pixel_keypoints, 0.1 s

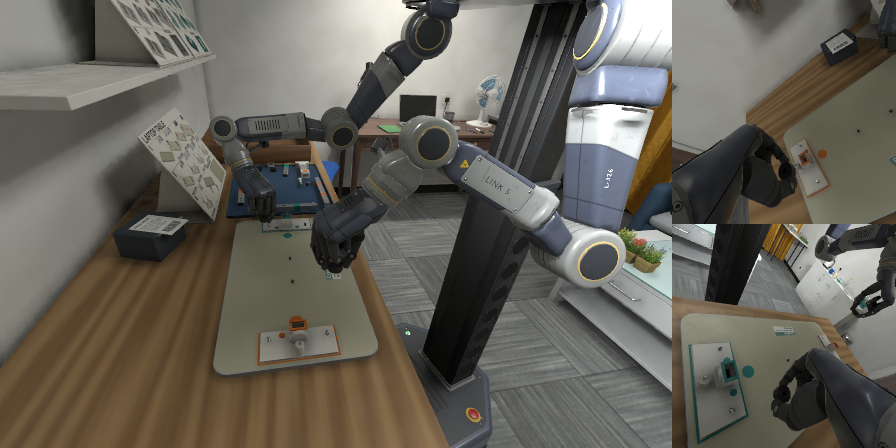R -196 -21 833, -6 86 50, 78 35 -51, 9, tips 16 31 124, 16 64 125, 7 45 63, -10 43 56, -22 42 51. L -2 64 513, -5 86 51, 98 -6 21, 10, tips 15 -29 124, 15 -63 125, 7 -45 63, -10 -43 56, -22 -42 51. Base. Camera 1298, 5 -86 -51

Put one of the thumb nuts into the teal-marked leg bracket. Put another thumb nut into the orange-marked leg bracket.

R428423559428481551434484560t502515495i502486495m500500500r500499500l500500500 L498494531499582528489586525t503483495i502515495m500500500r500500500l501500500 B500500500
